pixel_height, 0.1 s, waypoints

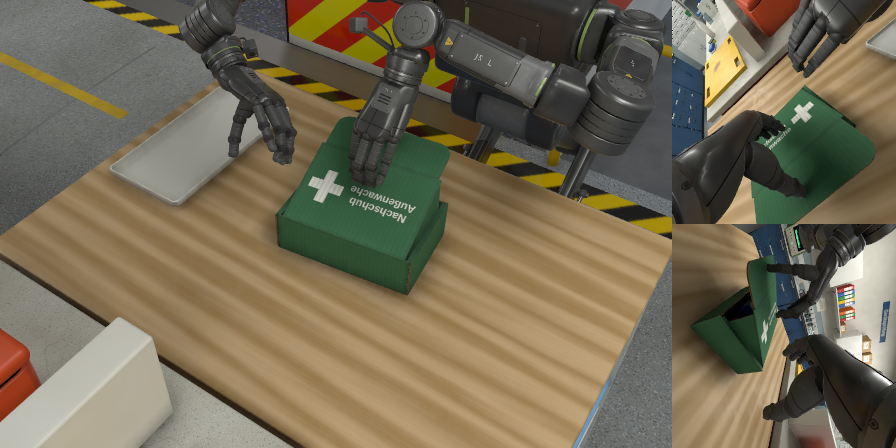R -126 799 966, -8 81 -58, 89 -21 -41, 84, tips 15 -3 125, 21 96 125, 4 97 125, -13 97 122, -28 97 106. L 64 804 963, 9 99 11, 60 -14 79, 90, tips 15 6 125, 21 -99 126, 4 -99 125, -12 -99 122, -28 -99 105. Base. Camera 953, 0 71 71, 100 0 0

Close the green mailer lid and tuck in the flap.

R268179138513493487501t500500500i500500499m500500500r500500500l501499501 L377167109500500500499t500500500i500501500m500501500r500500500l500500500 B500500500
